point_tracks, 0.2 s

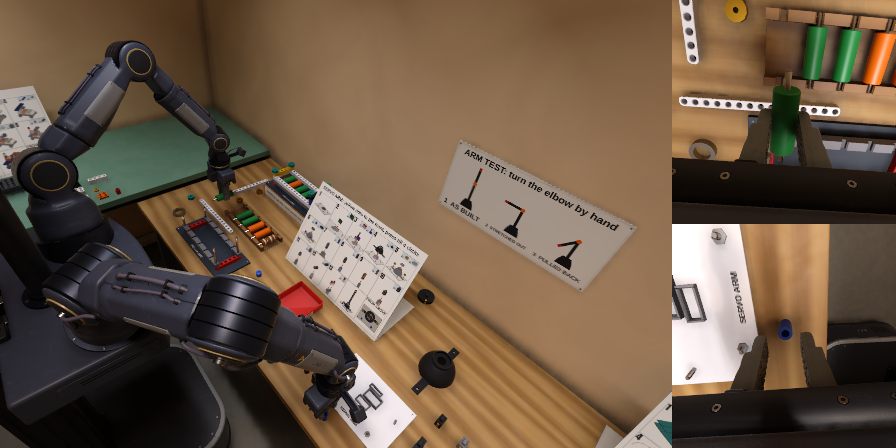R -22 428 845, -10 75 65, -74 38 -55, 30. L -403 -106 1308, -9 75 66, 66 54 -52, 22. Base. Camera 930, 10 -75 -65
0: (330.1, 382.8, 0.766)
1: (333.4, 399.8, 0.858)
2: (317.2, 414.1, 0.831)
10: (219.5, 165.1, 1.229)
11: (226.2, 196.5, 1.297)
12: (220.4, 190.6, 1.319)
base: (0.000, 0.000, 0.000)

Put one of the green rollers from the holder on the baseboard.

0: (330.1, 382.8, 0.766)
1: (333.5, 399.8, 0.859)
2: (317.3, 414.0, 0.831)
10: (206.3, 169.5, 1.195)
11: (212.2, 199.9, 1.268)
12: (209.5, 197.1, 1.278)
